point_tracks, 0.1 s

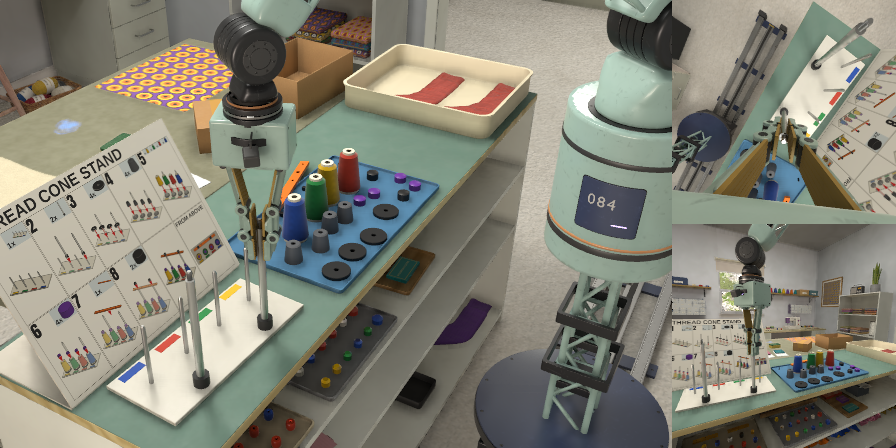R -125 33 1320, 0 84 54, -99 -7 10, 12. Base. Camera 931, 1 -84 -54
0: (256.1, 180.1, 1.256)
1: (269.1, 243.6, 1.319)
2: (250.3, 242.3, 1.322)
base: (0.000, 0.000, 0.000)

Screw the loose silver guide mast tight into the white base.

0: (255.8, 179.7, 1.257)
1: (264.8, 243.7, 1.318)
2: (253.8, 241.4, 1.324)
